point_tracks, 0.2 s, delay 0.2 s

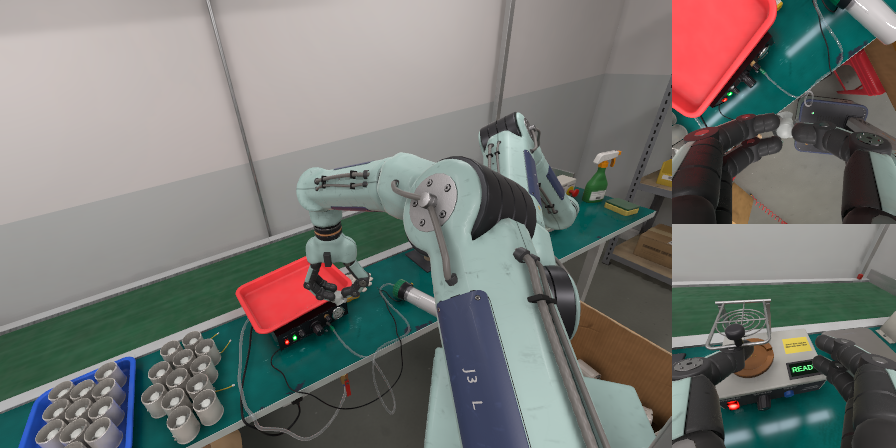R 609 -38 1195, -13 -1 99, 97 -20 12, 80, tips 0 -52 177, 15 51 178, -15 51 178. L 5 173 775, 12 86 50, 98 -1 -21, 12, tips 0 21 159, 15 -14 160, -15 -13 160. Camera 764, -12 -86 -50
0: (519.3, 212.3, 1.075)
1: (484.8, 215.6, 1.188)
2: (508.9, 210.3, 1.201)
3: (0.000, -0.052, 0.177)
4: (0.015, 0.051, 0.178)
5: (-0.015, 0.051, 0.178)
10: (331.0, 254.0, 0.715)
11: (343.4, 294.1, 0.772)
12: (330.7, 293.7, 0.778)
13: (0.000, 0.021, 0.159)
14: (0.015, -0.014, 0.160)
15: (-0.015, -0.013, 0.160)

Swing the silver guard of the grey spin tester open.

0: (518.1, 196.1, 1.060)
1: (483.3, 201.1, 1.173)
2: (507.8, 195.8, 1.185)
3: (0.000, -0.051, 0.177)
4: (0.015, 0.050, 0.178)
10: (330.9, 254.0, 0.715)
11: (341.0, 294.1, 0.772)
12: (332.9, 293.8, 0.777)
13: (0.000, 0.016, 0.157)
14: (0.015, -0.010, 0.159)
15: (-0.015, -0.010, 0.159)
